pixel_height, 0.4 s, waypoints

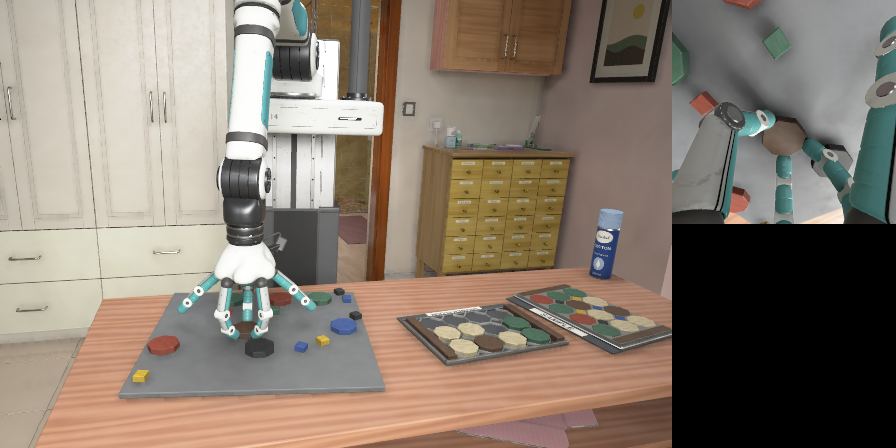R -141 387 773, 0 100 1, 11 1 -99, 43, tips 0 -29 147, 113 -37 129, 17 24 147, -18 24 147, -112 -37 129. Base. Camera 412, 1 26 97, 100 -4 0

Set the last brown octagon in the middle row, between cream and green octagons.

R246318033500500500484t500504498i492503507m497496498r503497498l508503507 B500500500
